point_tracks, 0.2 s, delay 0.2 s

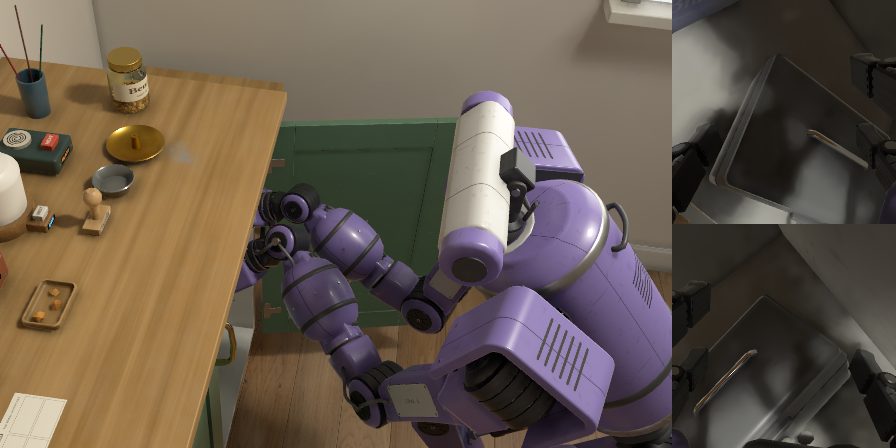R -298 -20 1734, -91 9 41, 41 1 91, 115. L -302 129 1595, -85 38 37, -45 -89 -12, 107. Camera 1377, 7 -70 -71
0: (246.5, 208.5, 1.685)
1: (181.4, 213.3, 1.672)
2: (216.4, 214.5, 1.795)
10: (233.1, 265.4, 1.550)
11: (171.1, 259.1, 1.588)
12: (200.5, 313.9, 1.602)

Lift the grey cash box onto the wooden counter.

0: (235.3, 205.8, 1.691)
1: (170.2, 207.1, 1.679)
2: (206.1, 213.8, 1.802)
10: (228.7, 264.1, 1.555)
11: (166.5, 258.6, 1.591)
12: (196.4, 312.9, 1.607)
